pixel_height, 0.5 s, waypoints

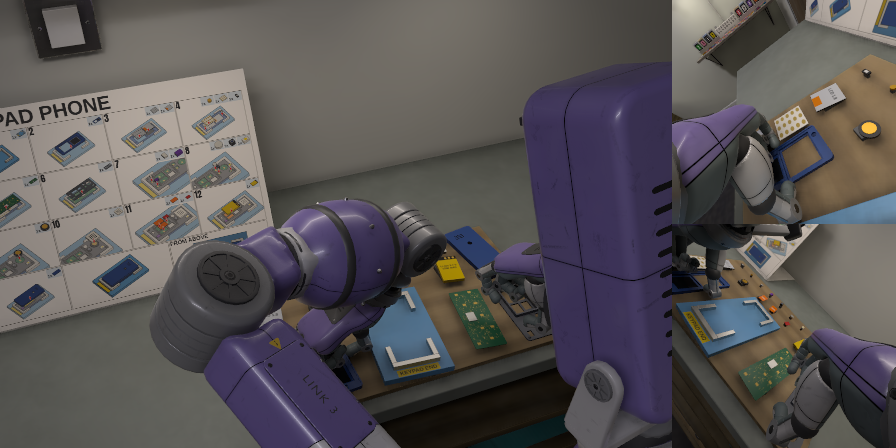R 241 716 685, 0 100 -1, -65 0 76, 26, tips 16 19 107, 16 75 108, 6 44 75, -10 40 66. L -6 756 631, 4 100 2, 92 -4 40, 30, tips 16 -16 107, 16 -79 107, 6 -43 74, -10 -40 66. Base. Camera 761, 0 63 78, 100 0 0

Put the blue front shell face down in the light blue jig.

R510314046500500500499t500500500i500500500m500500500r500500500 L328363006500500500495t500496499i501504499m500500497r500500497 B500500500
